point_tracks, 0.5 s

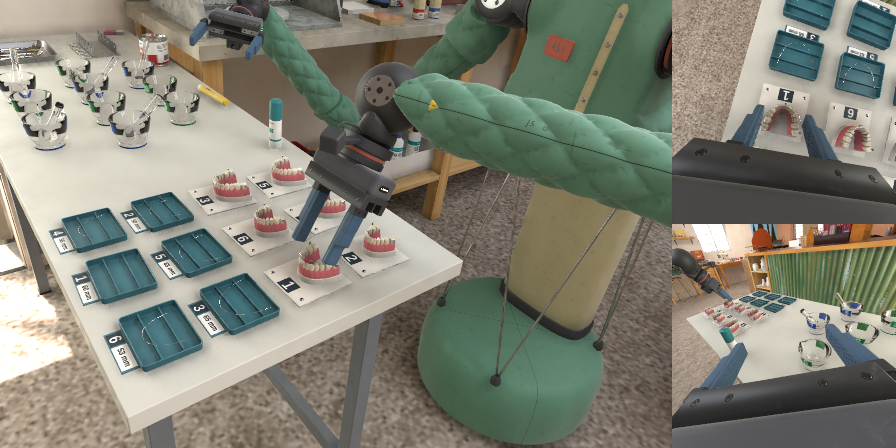R -241 -374 1104, -18 68 -71, -97 -25 1, 110. L -26 26 692, -45 88 18, -64 -45 62, 54. Camera 451, 8 -84 -54
0: (238.3, 21.7, 1.189)
1: (250.4, 52.8, 1.103)
2: (190.6, 37.7, 1.104)
10: (357.4, 161.1, 0.671)
11: (298.7, 229.7, 0.715)
12: (333.6, 256.7, 0.669)

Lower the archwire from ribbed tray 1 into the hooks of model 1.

0: (238.3, 21.7, 1.188)
1: (250.3, 52.8, 1.103)
2: (190.5, 37.7, 1.104)
10: (356.8, 165.0, 0.673)
11: (298.5, 233.2, 0.717)
12: (332.9, 260.0, 0.672)
